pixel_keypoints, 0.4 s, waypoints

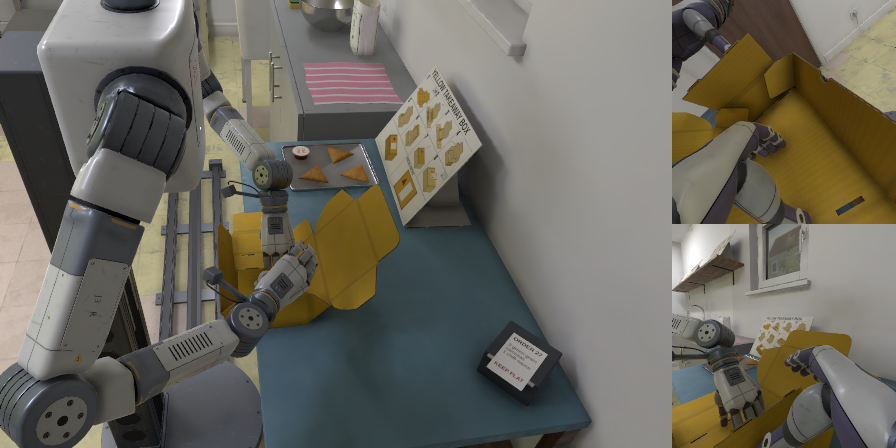R -113 84 1105, -13 -8 99, 76 -64 5, 96, tips 15 -12 123, 21 106 124, 4 106 125, -13 107 122, -28 101 104. L -155 104 1285, -7 75 66, -17 -66 73, 86, tips 15 5 124, 21 -96 125, 4 -96 124, -13 -97 121, -27 -96 107. Base. Camera 1761, 8 -74 -67

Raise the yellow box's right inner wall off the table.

R455606444425617445472561453t501501500i500499500m500500500r500499500l499503498 L434511507432544504435589509t500496501i500500500m500501501r500500500l500499500 B500500500
